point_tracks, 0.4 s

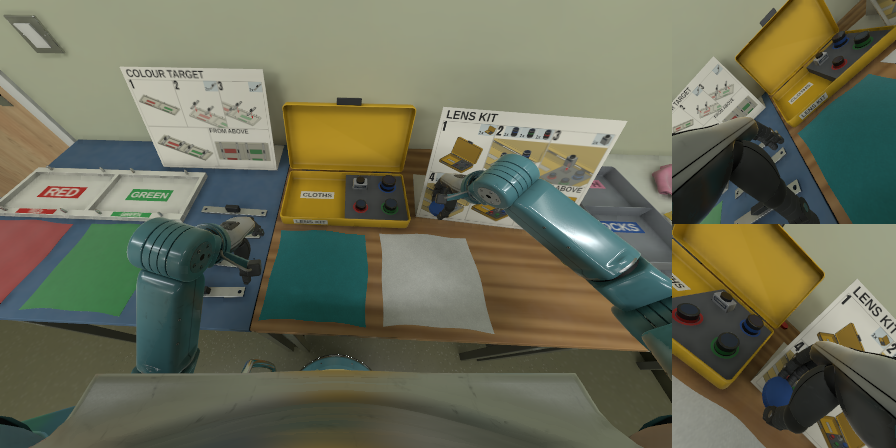R 272 -44 591, 0 58 82, 9 -81 57, 42, tips 15 20 124, 21 76 125, 4 77 125. L -184 66 497, 0 61 80, 0 80 -61, 96, tips 15 12 123, 21 -106 124, 4 -106 125. Base. Head 0 55. Camera 557, 0 -57 -82
0: (458.9, 171.7, 0.493)
1: (440.2, 215.7, 0.573)
2: (436.1, 197.6, 0.609)
3: (0.015, 0.020, 0.124)
4: (0.021, 0.076, 0.125)
5: (0.004, 0.077, 0.125)
10: (232.2, 219.3, 0.401)
11: (245.6, 277.5, 0.462)
12: (257.4, 231.4, 0.532)
13: (0.015, 0.012, 0.123)
14: (0.021, -0.106, 0.124)
15: (0.004, -0.106, 0.125)
base: (0.000, 0.000, 0.000)
head: (-0.001, 0.960)

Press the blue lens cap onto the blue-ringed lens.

0: (419.2, 148.0, 0.522)
1: (406.5, 191.0, 0.607)
2: (405.5, 178.7, 0.634)
3: (0.017, 0.047, 0.116)
4: (0.020, 0.058, 0.121)
5: (0.005, 0.065, 0.122)
10: (232.1, 219.4, 0.402)
11: (245.6, 277.5, 0.462)
12: (257.4, 231.5, 0.532)
head: (0.000, 0.960)
